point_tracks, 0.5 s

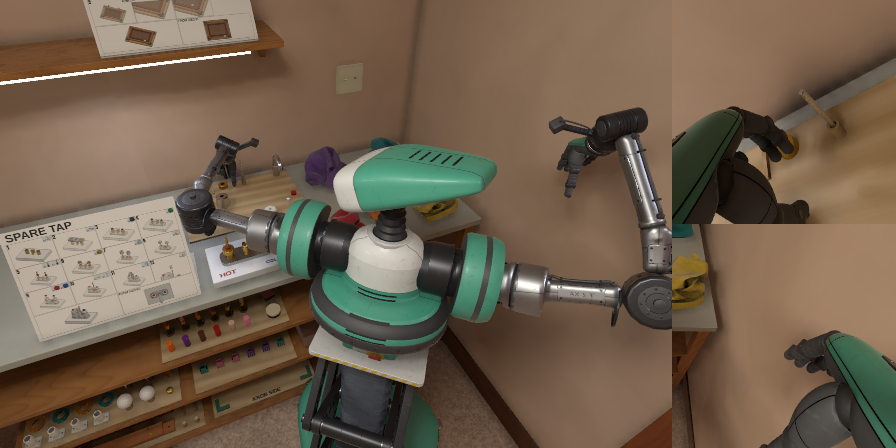R 557 -110 940, 0 75 66, 31 -62 72, 96, tips 15 -12 123, 21 106 124, 4 106 125, -13 107 122, -28 104 102. L -400 -170 1473, 1 76 65, 54 54 -64, 47, tips 15 -16 124, 24 -78 126, 7 -78 125, -10 -41 66, -21 -39 60. Base. Camera 920, 0 -75 -66
0: (585.8, 132.8, 0.861)
1: (567.7, 191.2, 0.898)
2: (562.2, 165.4, 0.982)
3: (0.015, -0.012, 0.123)
4: (0.021, 0.106, 0.124)
5: (0.004, 0.106, 0.125)
6: (-0.013, 0.107, 0.122)
7: (-0.028, 0.104, 0.102)
10: (223.7, 150.4, 1.396)
11: (233.1, 182.5, 1.452)
12: (226.6, 174.3, 1.495)
13: (0.015, -0.016, 0.124)
14: (0.024, -0.078, 0.126)
15: (0.007, -0.078, 0.125)
16: (-0.010, -0.041, 0.066)
17: (-0.021, -0.039, 0.060)
base: (0.000, 0.000, 0.000)

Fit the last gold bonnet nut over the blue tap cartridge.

10: (214.9, 150.0, 1.445)
11: (225.6, 180.5, 1.505)
12: (216.5, 173.6, 1.541)
14: (0.024, -0.078, 0.125)
